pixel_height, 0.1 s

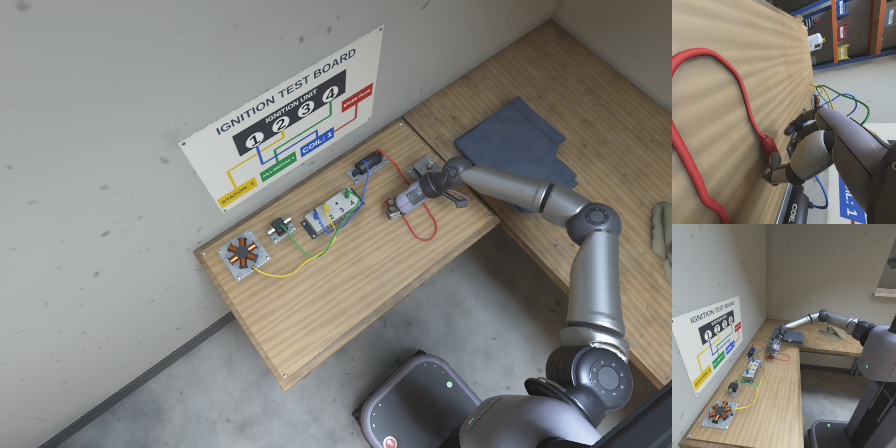R 167 989 443, -30 90 30, -77 -4 -64, 19, tips 14 18 90, 14 61 91, 5 37 63, -8 34 55. Base. Camera 1015, 1 93 37, 100 -1 0

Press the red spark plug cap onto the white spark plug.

R395209008500500500501t500500501i500501500m500500500r500500500
